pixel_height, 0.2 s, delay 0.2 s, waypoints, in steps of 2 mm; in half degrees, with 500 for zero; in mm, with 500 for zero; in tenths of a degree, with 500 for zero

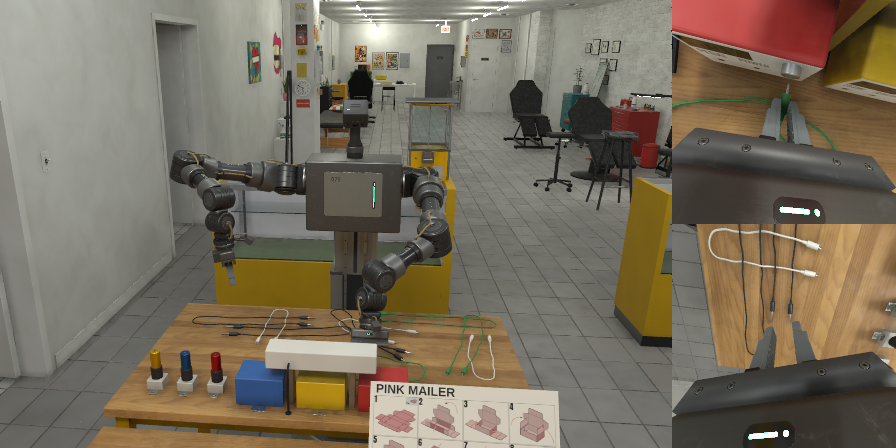R -349 739 1745, 13 99 3, 25 0 -97, 24. L 98 901 1449, -4 91 -42, -100 0 10, 11. Base. Camera 943, 0 30 96, 100 0 0

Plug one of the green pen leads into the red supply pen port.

R231279102500501500500 L368371020500501500489 B500500500
